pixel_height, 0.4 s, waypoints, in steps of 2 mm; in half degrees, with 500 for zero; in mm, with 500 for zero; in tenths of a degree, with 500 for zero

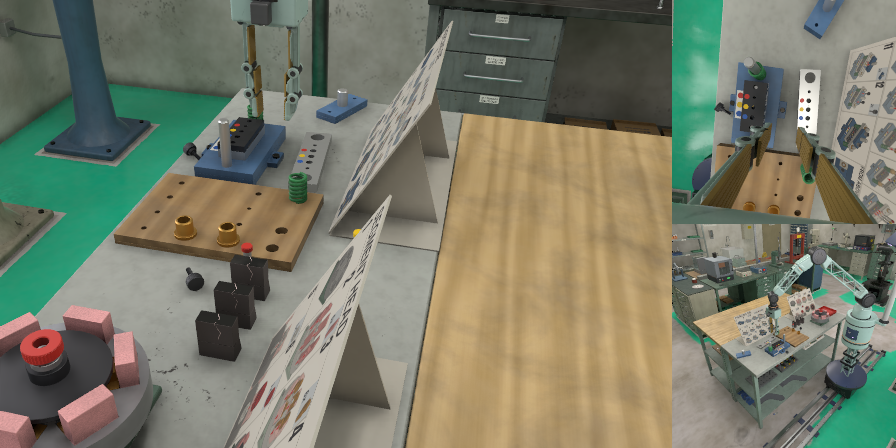R -107 520 1177, 0 100 1, 97 0 -22, 50. Base. Camera 1515, 1 56 83, 100 -2 0

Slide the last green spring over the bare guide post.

R297158477499500500500 B500500500
